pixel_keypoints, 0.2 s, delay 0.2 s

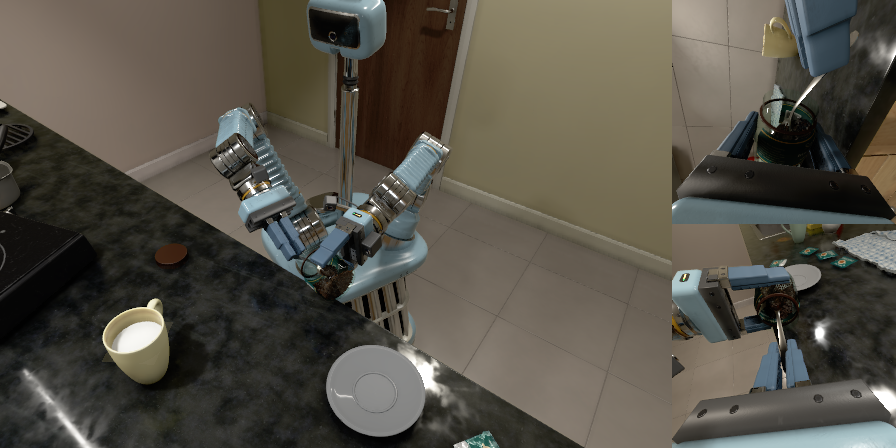R -80 49 810, 55 82 -18, -76 39 -53, 12. L -20 85 748, -59 63 -50, 12 68 72, 70. Camera 611, 2 -79 -62

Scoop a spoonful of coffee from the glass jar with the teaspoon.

R417439499452516509443523517 L526506500491590495484549505
